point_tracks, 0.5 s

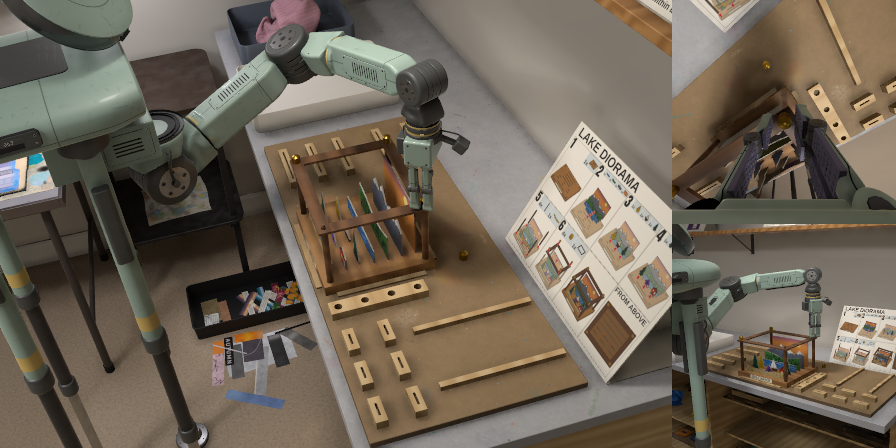R 171 -56 1513, 9 77 63, -34 62 -71, 28. Base. Camera 1126, -9 -77 -63
0: (422.2, 142.3, 1.437)
1: (426.6, 186.8, 1.530)
2: (420.1, 201.4, 1.496)
base: (0.000, 0.000, 0.000)

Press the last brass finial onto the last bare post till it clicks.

0: (427.3, 122.2, 1.412)
1: (432.9, 168.2, 1.505)
2: (423.2, 183.7, 1.469)
